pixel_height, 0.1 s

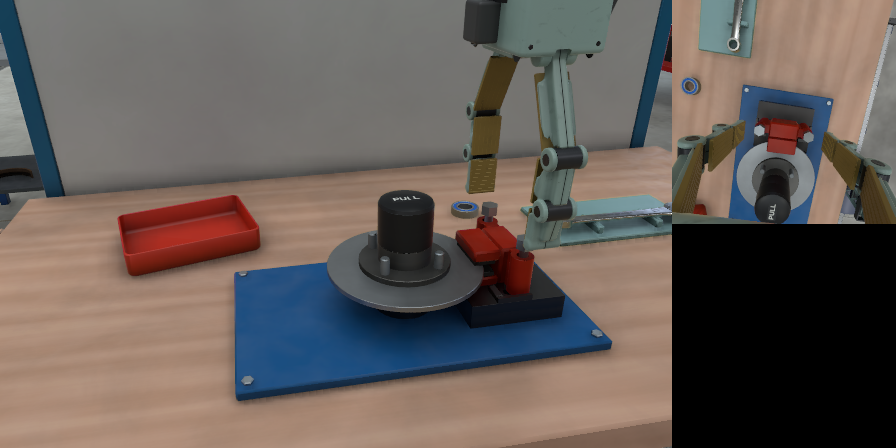R 179 249 544, -1 100 0, 18 0 -98, 131. Camera 372, -1 44 90, 100 3 0

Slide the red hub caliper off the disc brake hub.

R505224098500500500499
